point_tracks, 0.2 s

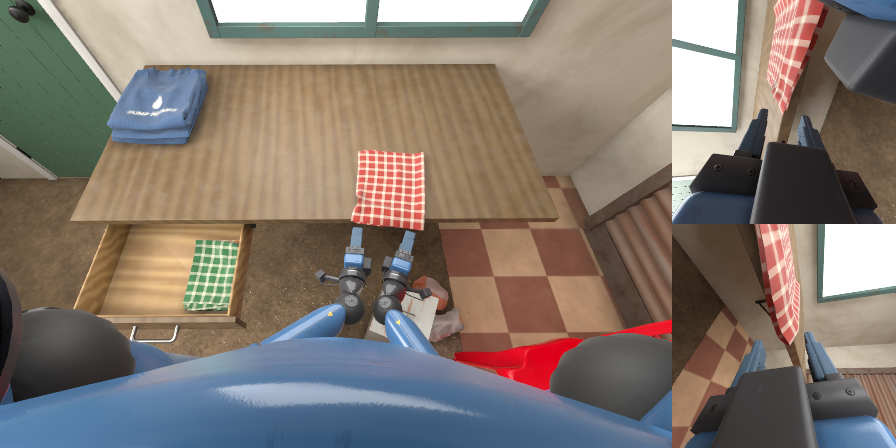R 209 54 870, 36 -73 58, 6 -60 -79, 57. L 62 40 855, 13 -72 68, 3 68 73, 45. Base. Camera 1595, 0 -47 -88
0: (396.1, 275.0, 0.800)
1: (402.7, 248.2, 0.900)
2: (409.2, 233.8, 0.839)
10: (352.3, 271.5, 0.774)
11: (356.0, 244.0, 0.879)
12: (356.5, 229.5, 0.832)
base: (0.000, 0.000, 0.000)

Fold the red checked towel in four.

0: (395.6, 275.2, 0.804)
1: (402.6, 247.9, 0.902)
2: (409.0, 234.0, 0.840)
10: (352.3, 271.5, 0.782)
11: (356.0, 243.0, 0.884)
12: (357.3, 229.2, 0.835)
